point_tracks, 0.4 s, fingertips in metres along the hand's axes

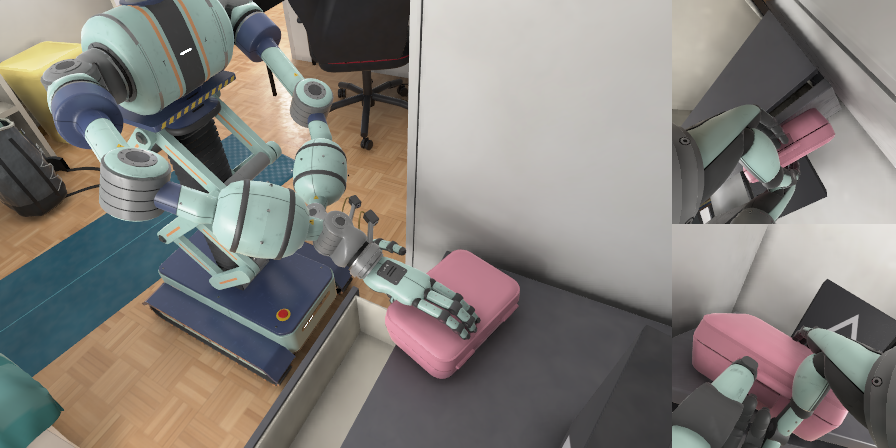R 166 156 726, 50 74 45, 61 6 -79, 96, tips 15 -37 106, 22 131 106, 5 135 105, -12 133 103. L 128 75 776, 57 1 -82, -43 -85 -30, 44, tips 15 -17 124, 21 -76 125, 4 -76 125, -12 -76 121. Camera 1385, -10 -71 -70
0: (401.5, 265.9, 0.672)
1: (406.5, 307.1, 0.772)
2: (460.6, 322.8, 0.680)
3 thumb: (0.015, -0.037, 0.106)
4 index: (0.022, 0.131, 0.106)
5 middle: (0.005, 0.135, 0.105)
6 ring: (-0.012, 0.133, 0.103)
10: (364.1, 259.0, 0.875)
11: (398.4, 249.4, 0.767)
12: (411.5, 278.1, 0.786)
13 thumb: (0.015, -0.017, 0.124)
14 index: (0.021, -0.076, 0.125)
15 middle: (0.004, -0.076, 0.125)
16 ring: (-0.012, -0.076, 0.121)

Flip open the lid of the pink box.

0: (401.2, 282.5, 0.688)
1: (397.1, 320.5, 0.791)
2: (454.4, 336.2, 0.711)
3 thumb: (0.015, -0.036, 0.106)
4 index: (0.020, 0.105, 0.119)
5 middle: (0.002, 0.100, 0.116)
6 ring: (-0.015, 0.108, 0.115)
10: (364.1, 259.0, 0.876)
11: (398.4, 249.6, 0.768)
12: (411.4, 278.0, 0.787)
14 index: (0.021, -0.076, 0.126)
